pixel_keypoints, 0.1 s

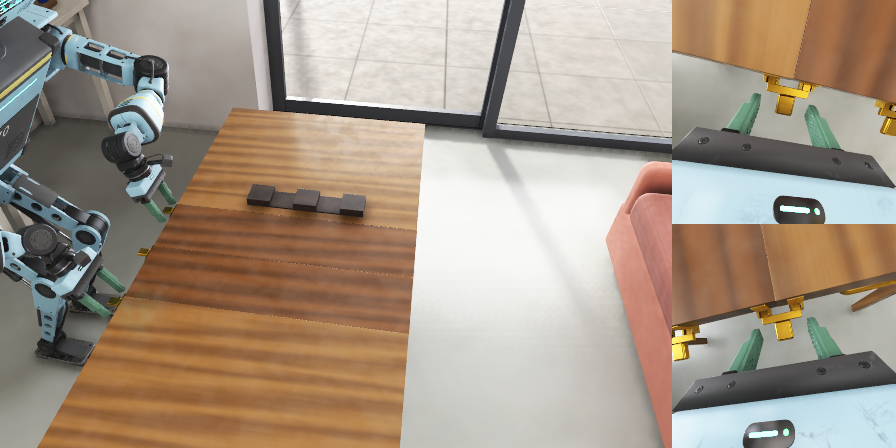R -513 173 1235, 56 66 49, -17 67 -72, 63. L -463 -41 1466, 34 72 60, -16 68 -72, 63. Base. Camera 1691, 0 -73 -68

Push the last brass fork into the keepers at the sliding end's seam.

R234562500285591500268632500 L306425500 B500500500
